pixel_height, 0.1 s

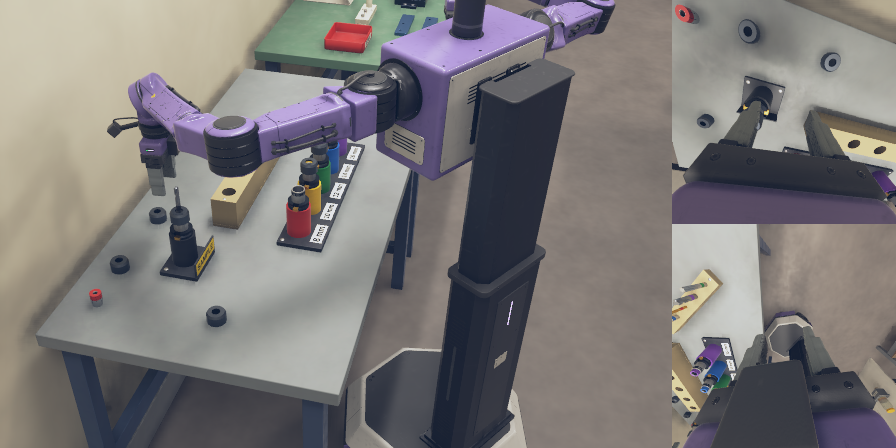R 350 852 1993, 0 100 0, 100 0 -1, 54. L -366 939 1414, 1 100 0, 14 0 99, 63. Base. Camera 1125, 1 60 80, 100 -1 0

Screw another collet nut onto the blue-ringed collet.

R458040273 L138207140500458501500 B500500500
